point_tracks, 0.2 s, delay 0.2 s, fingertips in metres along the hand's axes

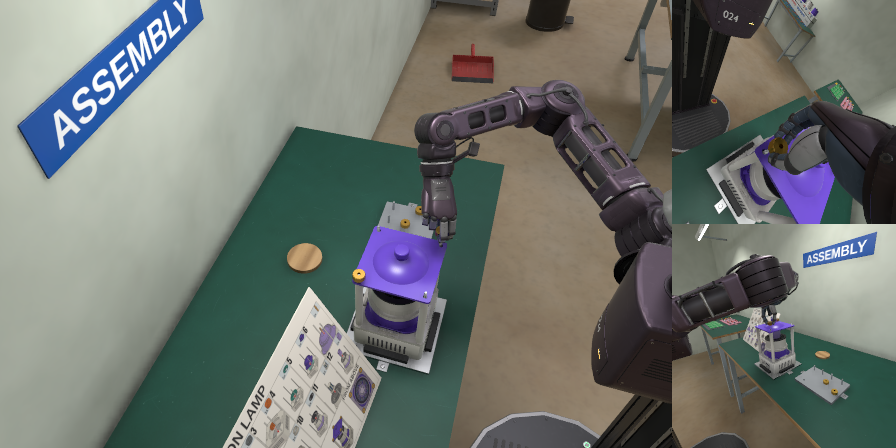R 211 13 1109, 4 67 74, 6 74 -67, 18, tips 13 23 104, 20 54 105, 6 54 105, -9 35 47, -18 35 43. Base. Camera 1124, -3 -67 -74
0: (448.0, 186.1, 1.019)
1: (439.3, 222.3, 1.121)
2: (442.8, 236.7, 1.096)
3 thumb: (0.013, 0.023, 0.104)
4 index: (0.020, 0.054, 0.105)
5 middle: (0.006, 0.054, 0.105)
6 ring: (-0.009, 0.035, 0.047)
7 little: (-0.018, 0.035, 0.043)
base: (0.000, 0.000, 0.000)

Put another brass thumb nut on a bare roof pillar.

0: (448.0, 192.0, 1.030)
1: (440.0, 230.1, 1.127)
2: (442.1, 238.9, 1.111)
3 thumb: (0.015, 0.037, 0.100)
4 index: (0.019, 0.046, 0.102)
5 middle: (0.005, 0.046, 0.102)
7 little: (-0.018, 0.034, 0.044)
